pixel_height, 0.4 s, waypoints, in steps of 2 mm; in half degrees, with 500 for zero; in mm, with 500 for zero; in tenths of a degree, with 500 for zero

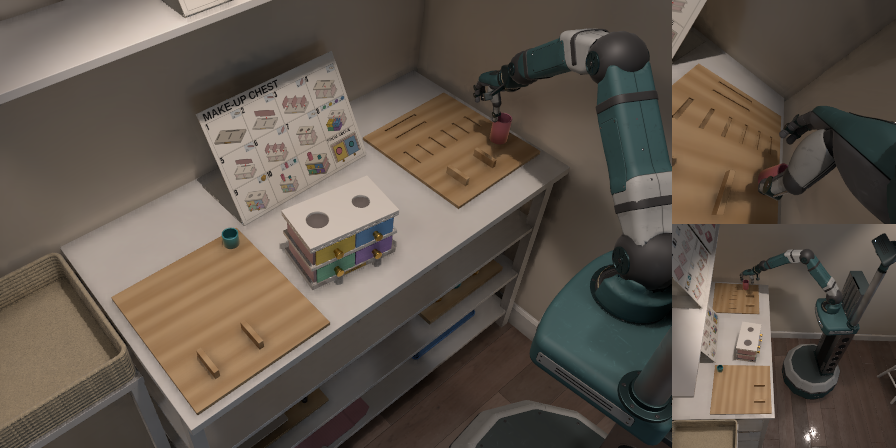R 398 1025 1392, 8 99 9, -31 -7 95, 68, tips 15 5 124, 24 88 125, 6 88 125. Base. Camera 1980, 0 73 69, 100 0 0

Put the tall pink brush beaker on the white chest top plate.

R505105452490528510501t500500500i500500500m500500500
